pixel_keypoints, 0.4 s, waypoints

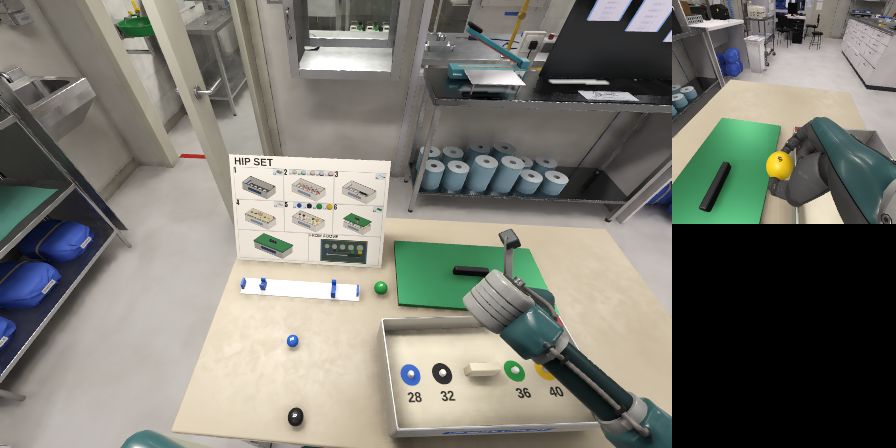R 368 150 598, 12 16 98, 97 17 -15, 21, tips 15 23 124, 15 71 125, 6 45 62, -10 42 56, -22 42 51. Base. Camera 693, 0 -67 -74

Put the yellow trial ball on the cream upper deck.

R766726364718691387733702383t501514497i502486497m500500500r500501500l500500500 B500500500
